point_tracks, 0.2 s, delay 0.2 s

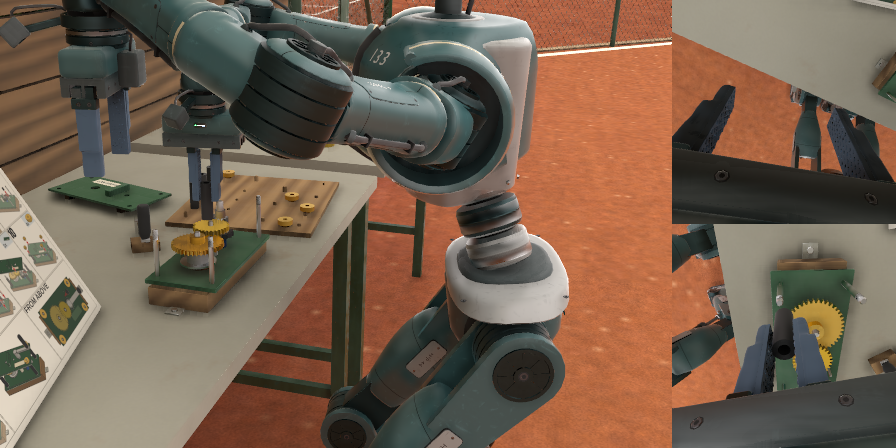R -191 -48 1175, -2 93 36, -100 -4 5, 17. L -252 -77 877, -2 94 35, 6 -35 93, 80. Base. Camera 559, 2 -94 -35
0: (202.5, 111.0, 1.131)
1: (218.0, 191.3, 1.174)
2: (193.3, 190.3, 1.176)
10: (97.1, 42.4, 0.835)
11: (121.0, 141.2, 0.924)
12: (91.3, 165.7, 0.831)
base: (0.000, 0.000, 0.000)

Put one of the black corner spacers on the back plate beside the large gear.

0: (203.2, 115.3, 1.129)
1: (213.0, 195.3, 1.172)
2: (199.5, 194.8, 1.173)
10: (97.1, 42.3, 0.835)
11: (121.0, 141.0, 0.924)
12: (91.3, 165.5, 0.831)
